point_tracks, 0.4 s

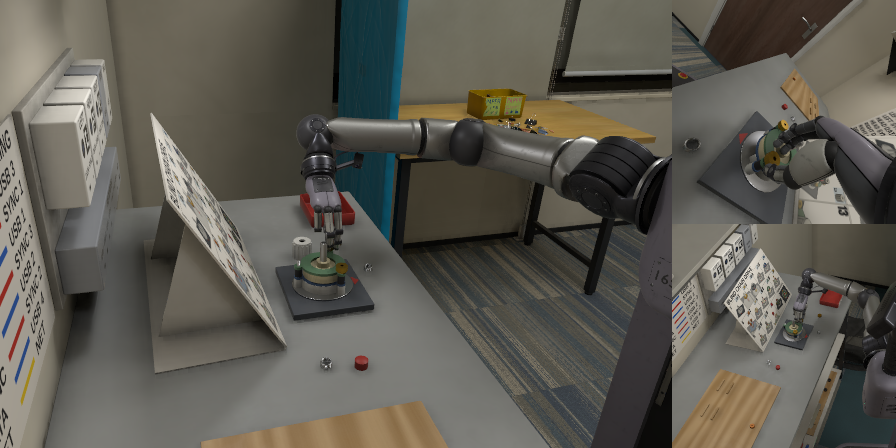R -11 29 1009, -1 95 32, 18 32 -93, 23, tips 13 22 105, 21 57 106, 6 58 106, -9 35 47. Base. Camera 546, 4 -90 -43
0: (329.5, 174.0, 0.970)
1: (327.1, 235.1, 1.029)
2: (331.1, 243.4, 0.989)
3: (0.013, 0.022, 0.105)
4: (0.021, 0.057, 0.106)
5: (0.006, 0.058, 0.106)
6: (-0.009, 0.035, 0.047)
base: (0.000, 0.000, 0.000)

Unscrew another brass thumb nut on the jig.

0: (337.4, 173.6, 0.966)
1: (338.0, 235.3, 1.025)
2: (319.9, 240.4, 0.991)
3: (0.013, 0.020, 0.104)
4: (0.020, 0.060, 0.106)
5: (0.006, 0.059, 0.106)
6: (-0.008, 0.034, 0.055)
